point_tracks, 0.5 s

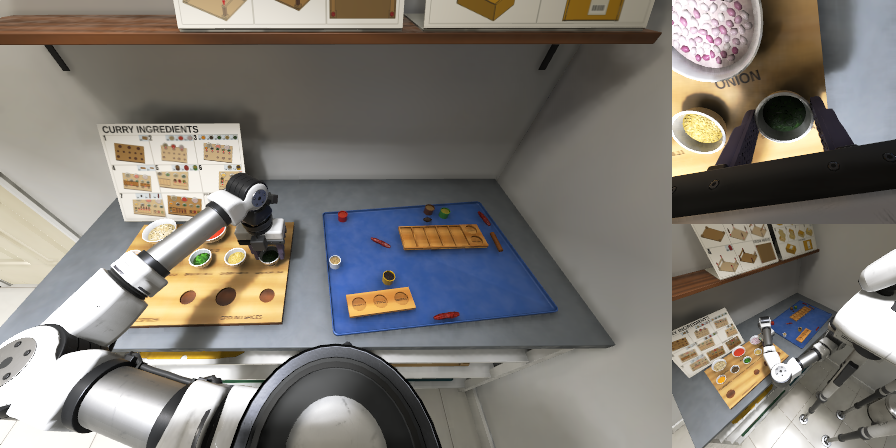R -182 84 663, 0 67 74, 100 -2 1, 55. Base. Head 0 48. Camera 595, 0 -67 -74
0: (258.4, 224.4, 0.574)
1: (255.1, 253.7, 0.662)
2: (282.6, 253.1, 0.663)
base: (0.000, 0.000, 0.000)
head: (0.000, 0.837)

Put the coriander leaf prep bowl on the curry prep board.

0: (258.9, 226.3, 0.579)
1: (253.0, 255.2, 0.667)
2: (285.4, 254.5, 0.668)
head: (-0.002, 0.837)
